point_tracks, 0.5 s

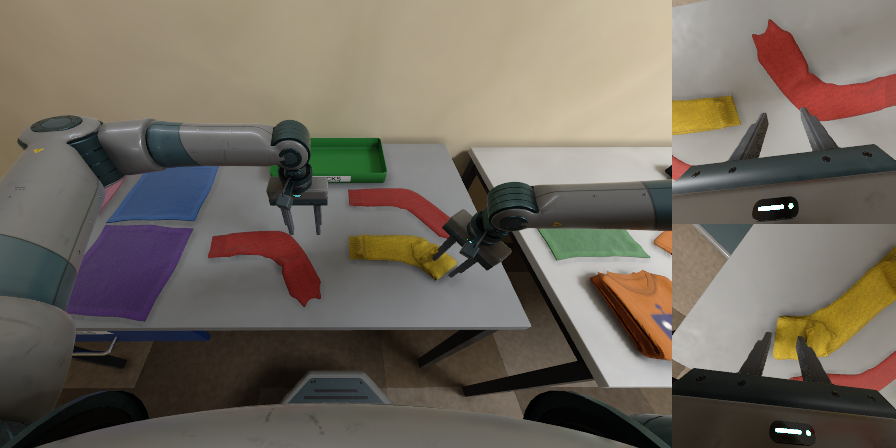R 295 108 654, -7 54 84, -58 -71 40, 46. L -83 14 655, 0 61 79, -100 0 0, 61. Base. Head 0 52. Camera 1416, 0 -62 -79
0: (468.8, 242.2, 0.554)
1: (454.4, 273.0, 0.641)
2: (435.7, 253.8, 0.668)
10: (298.8, 196.9, 0.560)
11: (289.0, 228.1, 0.655)
12: (319.0, 228.0, 0.655)
base: (0.000, 0.000, 0.000)
head: (0.000, 0.902)

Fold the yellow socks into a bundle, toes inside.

0: (466.4, 246.9, 0.565)
1: (451.9, 275.9, 0.655)
2: (433.8, 256.7, 0.680)
10: (298.8, 196.9, 0.561)
11: (289.0, 228.1, 0.655)
12: (319.0, 228.0, 0.655)
